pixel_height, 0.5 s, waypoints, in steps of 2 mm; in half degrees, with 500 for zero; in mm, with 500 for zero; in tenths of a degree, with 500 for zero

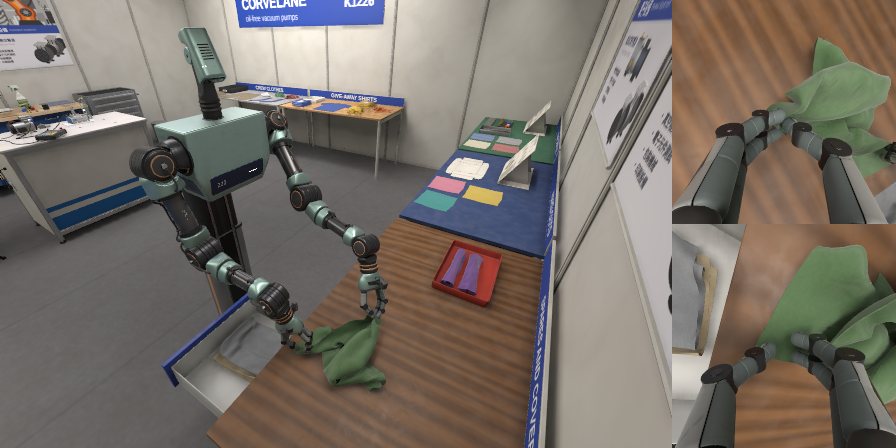R -130 894 619, 28 96 -3, 95 -28 -11, 16, tips 0 -17 145, 12 16 146, -12 16 147. L 118 805 681, 12 89 -44, -88 -11 -46, 0, tips 0 7 147, 12 -6 146, -12 -8 148. Base. Camera 1716, -1 55 84, 100 2 0

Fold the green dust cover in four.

R301344416500500504538t500478500i500516500m500516500 L374313455t500471482i500520489m500523488 B500500500
